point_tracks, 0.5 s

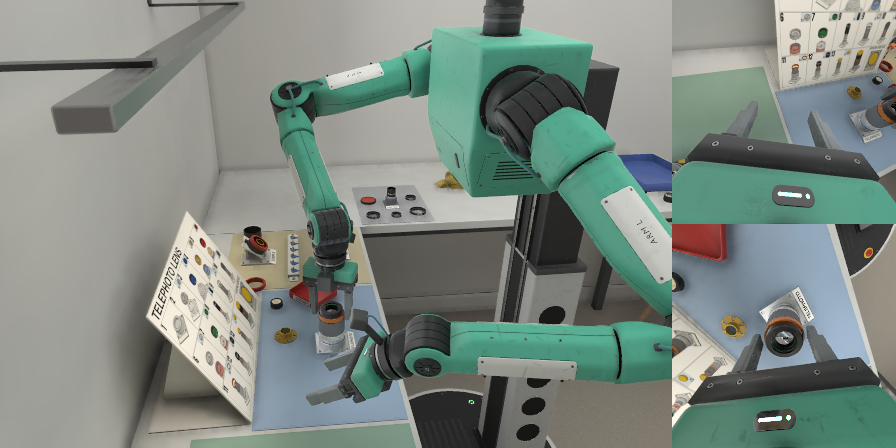R -11 193 1150, 1 90 44, 96 11 -26, 66. L -20 266 879, -76 40 50, 33 -43 84, 75. Base. Camera 776, -1 -90 -44
0: (329.2, 263.1, 1.097)
1: (312.0, 306.6, 1.162)
2: (348.8, 312.7, 1.139)
10: (380.1, 360.3, 0.818)
11: (332.4, 361.1, 0.918)
12: (312.8, 399.1, 0.839)
base: (0.000, 0.000, 0.000)

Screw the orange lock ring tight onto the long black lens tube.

0: (328.9, 263.0, 1.097)
1: (316.9, 305.6, 1.164)
2: (343.5, 313.3, 1.137)
10: (380.0, 360.3, 0.818)
11: (332.3, 361.2, 0.918)
12: (312.7, 399.1, 0.839)
